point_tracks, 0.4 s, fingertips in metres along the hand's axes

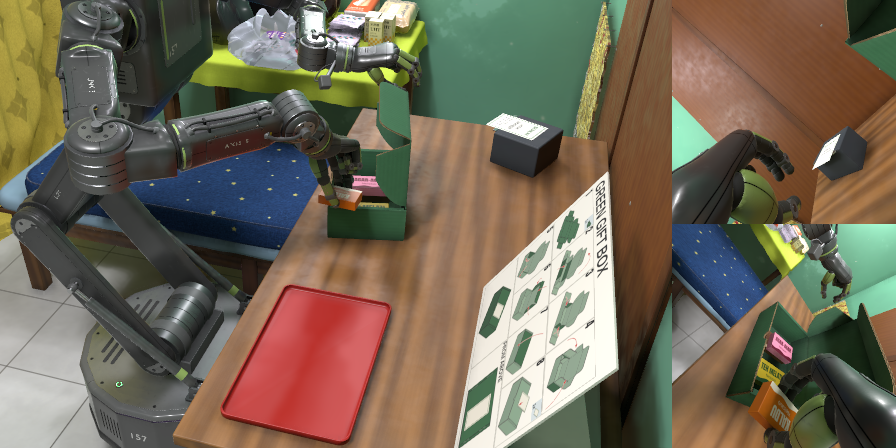R 6 -57 1313, 27 84 46, 30 -53 79, 37, tips 15 19 124, 23 71 125, 6 70 125, -10 43 56, -22 42 51. L 160 -308 1621, 71 52 48, -71 47 53, 24, tips 15 -27 124, 24 -66 125, 6 -67 125, -10 -41 66, -21 -39 60. Base. Camera 1615, 2 -82 -57
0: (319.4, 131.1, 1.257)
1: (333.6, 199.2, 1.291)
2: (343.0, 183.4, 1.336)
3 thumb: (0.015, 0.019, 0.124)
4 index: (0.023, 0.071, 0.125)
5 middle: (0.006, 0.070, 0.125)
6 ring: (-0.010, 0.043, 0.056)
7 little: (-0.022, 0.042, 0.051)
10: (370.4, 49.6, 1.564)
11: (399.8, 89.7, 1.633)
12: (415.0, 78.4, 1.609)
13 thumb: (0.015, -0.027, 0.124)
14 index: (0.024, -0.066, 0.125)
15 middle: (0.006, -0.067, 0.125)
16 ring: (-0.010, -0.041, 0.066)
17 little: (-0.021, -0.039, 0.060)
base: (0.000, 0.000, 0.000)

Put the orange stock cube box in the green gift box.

0: (332.2, 116.2, 1.321)
1: (349.8, 177.8, 1.366)
2: (351.9, 166.5, 1.400)
3 thumb: (0.016, 0.032, 0.122)
4 index: (0.023, 0.066, 0.124)
5 middle: (0.006, 0.063, 0.123)
10: (370.5, 49.7, 1.564)
11: (399.8, 89.7, 1.634)
12: (415.0, 78.4, 1.610)
13 thumb: (0.015, -0.028, 0.124)
14 index: (0.024, -0.066, 0.126)
15 middle: (0.006, -0.066, 0.126)
